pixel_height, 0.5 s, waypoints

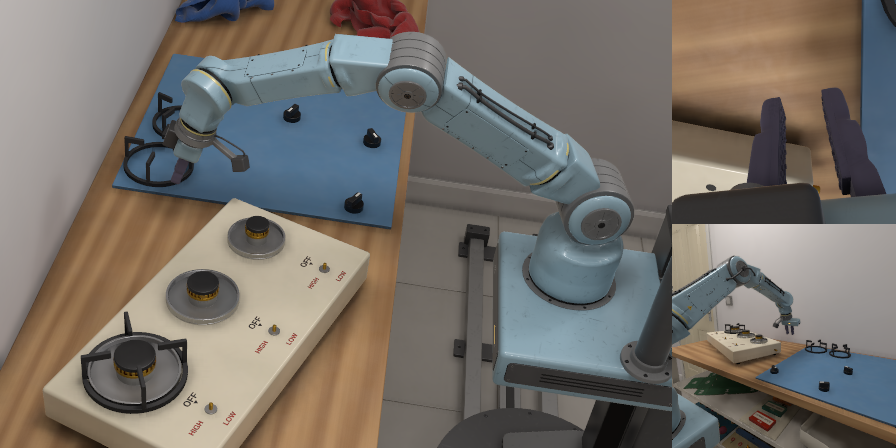R -166 1138 1472, -30 96 2, 7 0 100, 23. Base. Camera 1252, 6 64 77, 100 -9 0

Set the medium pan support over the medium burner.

R181138087500512497500 B500500500
